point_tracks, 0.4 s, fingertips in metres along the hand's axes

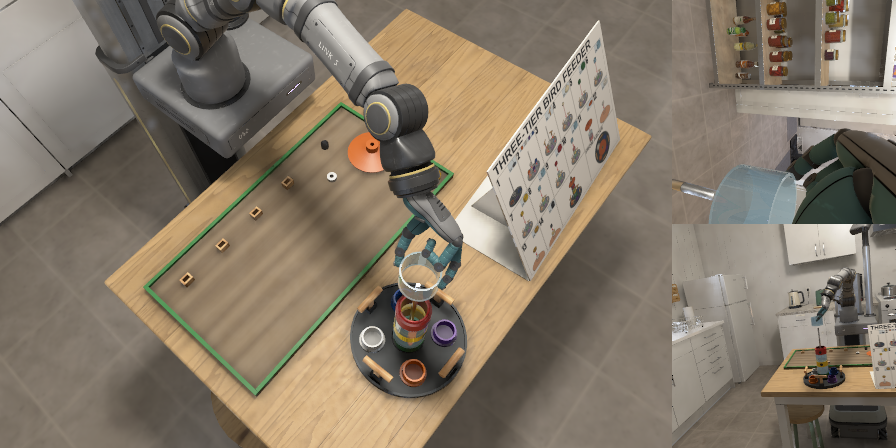R 117 64 719, -28 86 43, 86 43 -29, 36, tips 13 6 105, 13 71 106, 6 37 53. Base. Camera 1001, -7 -47 -88
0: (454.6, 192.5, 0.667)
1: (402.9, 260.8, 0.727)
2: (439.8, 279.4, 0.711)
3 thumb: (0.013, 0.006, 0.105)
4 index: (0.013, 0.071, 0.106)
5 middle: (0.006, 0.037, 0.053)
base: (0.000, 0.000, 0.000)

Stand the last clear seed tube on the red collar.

0: (454.1, 200.2, 0.687)
1: (408.5, 268.5, 0.745)
2: (434.7, 281.8, 0.733)
3 thumb: (0.013, 0.014, 0.105)
4 index: (0.013, 0.064, 0.106)
5 middle: (0.006, 0.038, 0.053)
